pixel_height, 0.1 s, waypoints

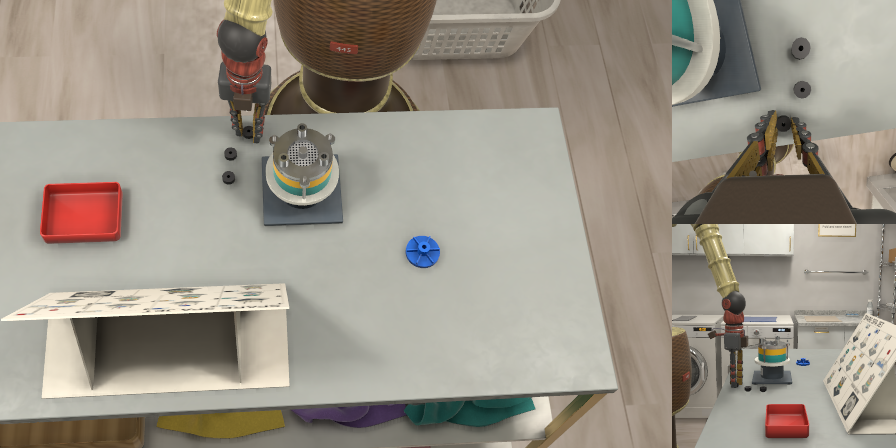R -96 1496 974, 0 100 0, -100 0 6, 22. Base. Camera 1522, 5 89 46, 100 -5 0

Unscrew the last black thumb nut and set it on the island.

R247127026500500500540 B500499500
